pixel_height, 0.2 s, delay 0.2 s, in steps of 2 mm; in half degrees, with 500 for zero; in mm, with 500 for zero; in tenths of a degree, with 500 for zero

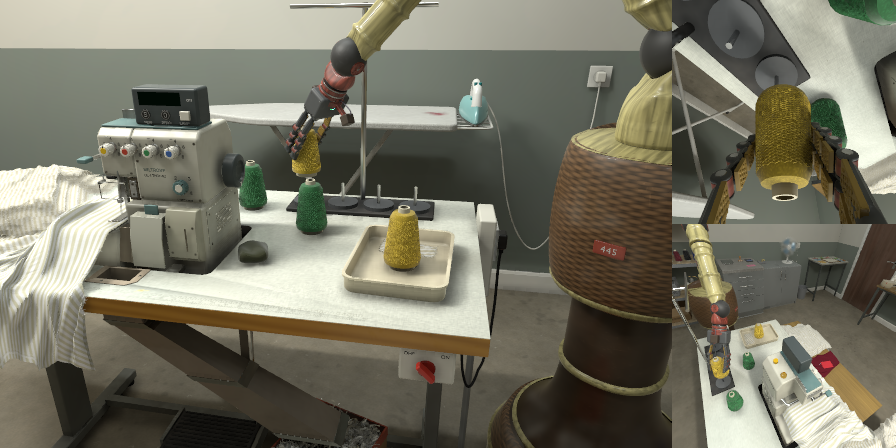R -85 317 1315, -41 82 40, -71 -1 -70, 63. Base. Camera 1246, 0 38 93, 100 1 0

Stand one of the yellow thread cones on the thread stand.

R305146463500504500487 B500500500
